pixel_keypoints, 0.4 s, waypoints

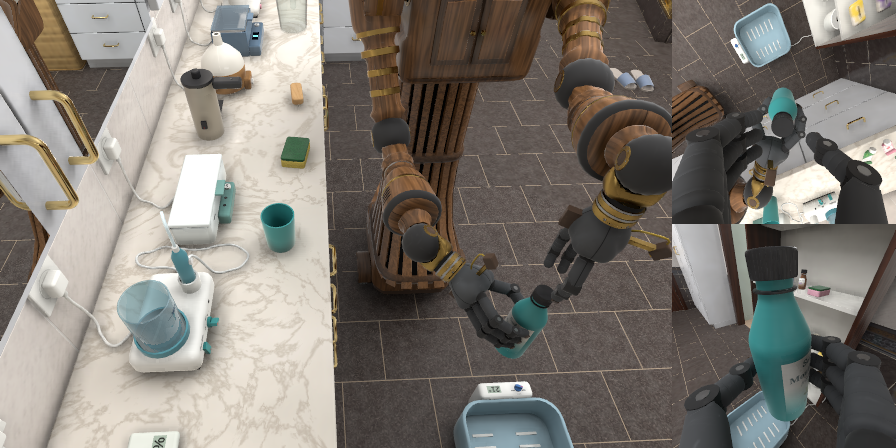R 339 185 844, 73 63 -24, -63 49 -60, 51, tips 0 -36 144, 23 31 146, 0 33 146, -23 32 147. L 365 89 739, -13 70 70, -45 59 -67, 49, tips 0 35 145, 23 -32 147, 0 -32 147, -23 -32 147. Camera 1699, 0 -65 -76

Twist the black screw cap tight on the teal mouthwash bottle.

R629584500687634495675662505t500532490i500481495m500481495r500480495 L762505500720604498726559502t500500500i500499500m500499500r500499500
